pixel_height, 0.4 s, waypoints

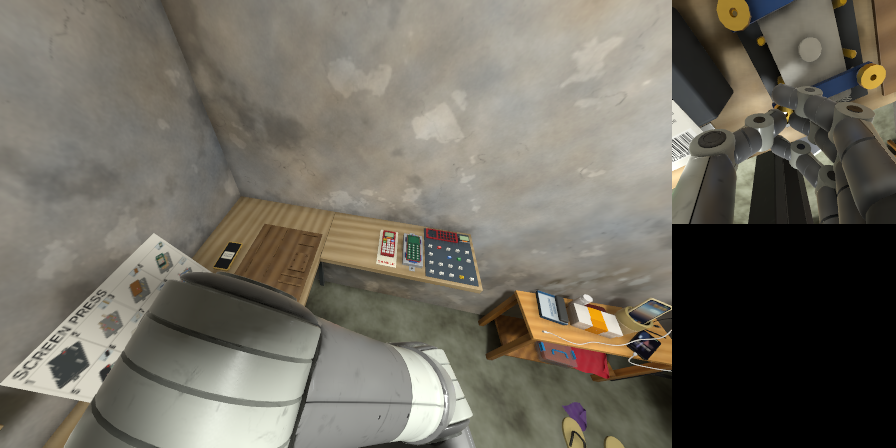R -249 753 185, 5 100 6, 64 -7 76, 1, tips 0 -9 174, 30 -3 173, 0 15 178, -30 -4 172. Base. Camera 831, 0 74 67, 100 0 0

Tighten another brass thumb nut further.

R254343076501512500499t500520489i500499500m500485494r500500500 B500500500
